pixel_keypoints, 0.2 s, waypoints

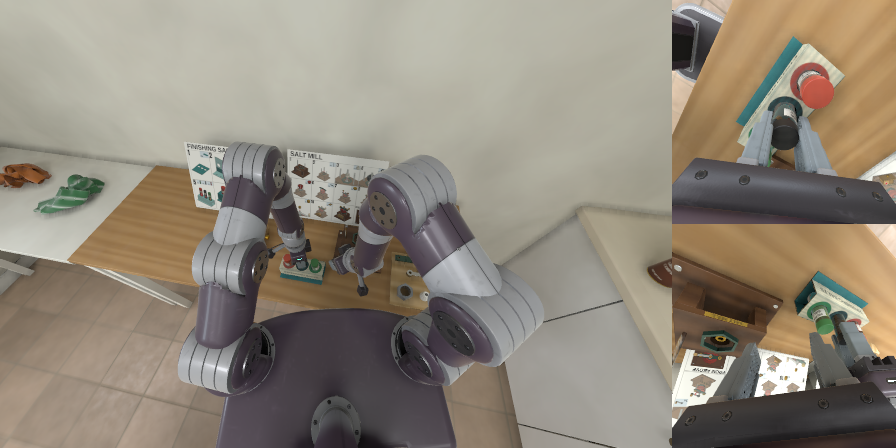R 18 119 751, -25 14 96, -87 41 -28, 60. L -131 136 834, 0 57 82, -27 -79 55, 29. Base. Camera 855, 0 -57 -82

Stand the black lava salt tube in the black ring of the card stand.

R516552500 L459531509464548503465561513 B500500500
